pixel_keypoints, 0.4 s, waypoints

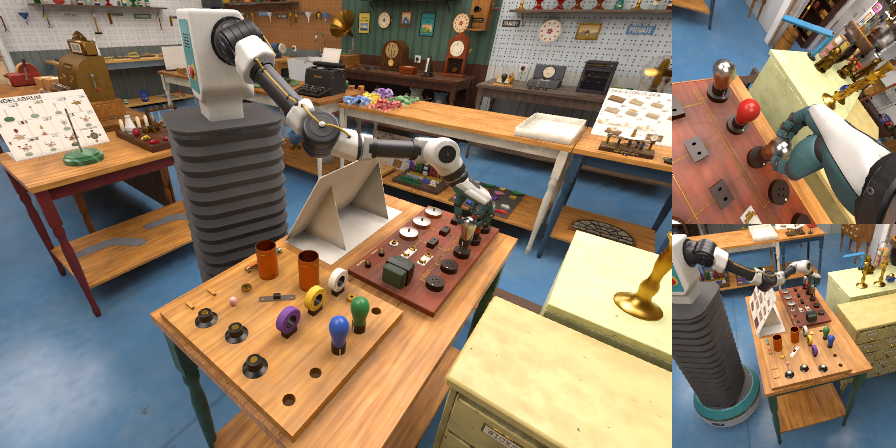R 374 -9 961, 1 86 50, 98 9 -17, 30, tips 15 23 124, 24 68 125, 6 70 125, -10 43 56, -22 42 51. Base. Camera 597, 1 -86 -51

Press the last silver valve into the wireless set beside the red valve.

R640435502625493499638494503t501515496i499494500m500491497r500500500l500500500 B500500500
